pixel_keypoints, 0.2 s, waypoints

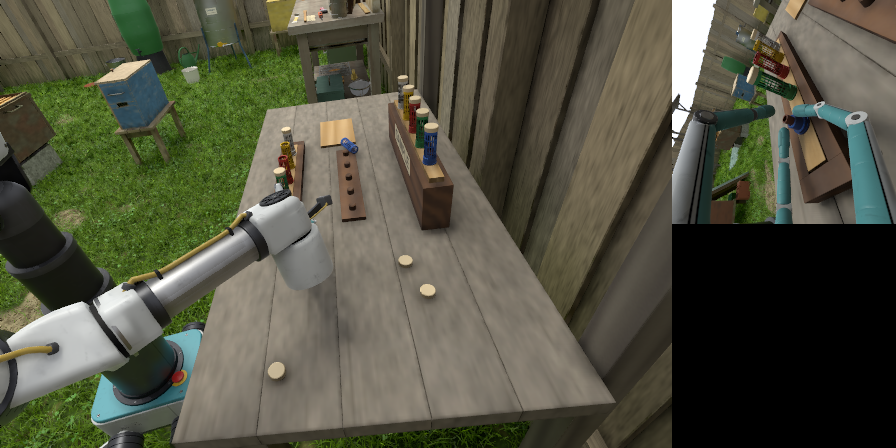R -122 -39 792, -25 -31 92, 18 92 35, 27, tips 0 -20 200, 17 10 200, -17 10 200. Base. Camera 1316, -12 -76 -63

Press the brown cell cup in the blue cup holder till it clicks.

R452497500443456499447489501t500500500i501501500m499500500 B500500500
